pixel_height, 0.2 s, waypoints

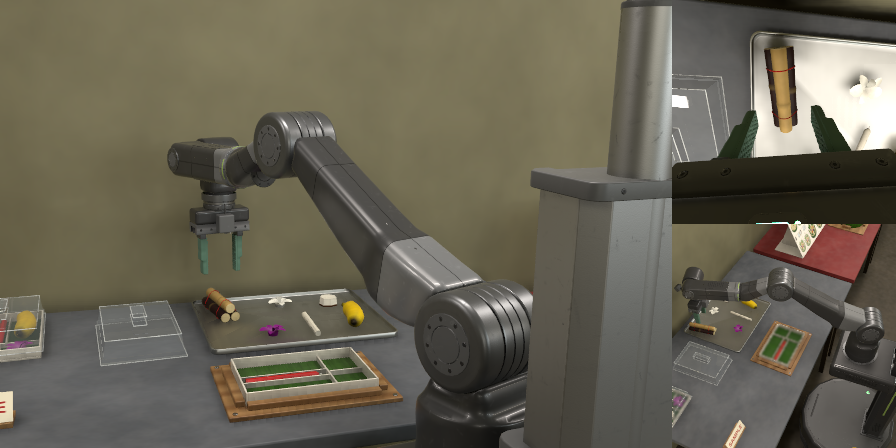R -229 397 1478, 0 100 0, 88 0 47, 57. Base. Camera 504, 0 20 98, 100 -2 0

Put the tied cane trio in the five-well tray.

R219289054500500500500 B501500500
